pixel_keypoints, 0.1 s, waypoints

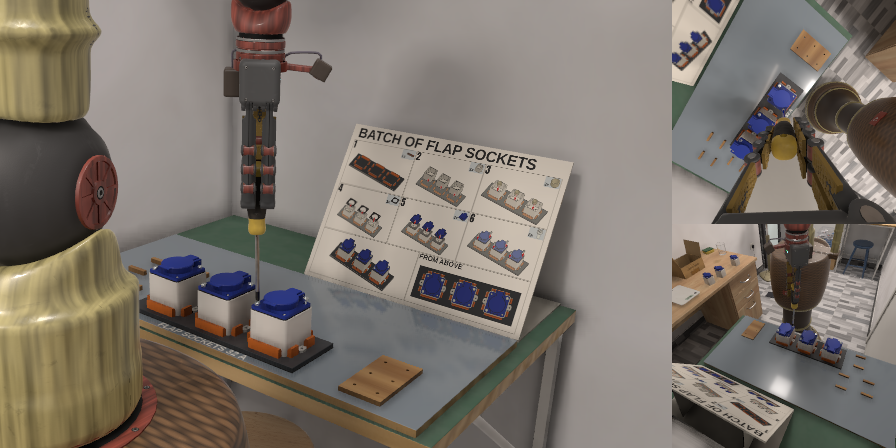R -106 -47 1096, -5 95 31, 8 31 -95, 31. Camera 559, 5 -95 -31

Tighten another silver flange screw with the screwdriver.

R423320500415445493430456507
